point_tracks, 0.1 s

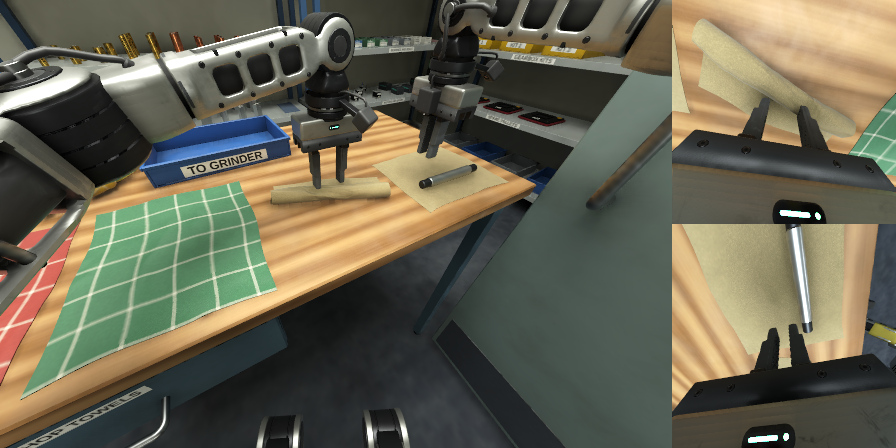R 190 -155 464, 0 73 68, 46 61 -65, 15. L -14 -90 444, -1 73 68, -89 31 -34, 40. Base. Head -3 43. Camera 1120, 0 -73 -68
0: (446.1, 80.7, 0.382)
1: (420.6, 144.9, 0.476)
2: (432.8, 151.6, 0.453)
10: (326.4, 112.8, 0.362)
11: (313.7, 181.1, 0.434)
12: (341.0, 173.8, 0.454)
base: (0.000, 0.000, 0.000)
head: (-0.050, 0.751)

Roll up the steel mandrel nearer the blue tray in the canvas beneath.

0: (445.9, 80.9, 0.383)
1: (420.4, 145.0, 0.476)
2: (432.7, 151.6, 0.453)
10: (326.0, 114.6, 0.370)
11: (313.7, 181.2, 0.443)
12: (340.4, 174.0, 0.463)
head: (-0.047, 0.751)
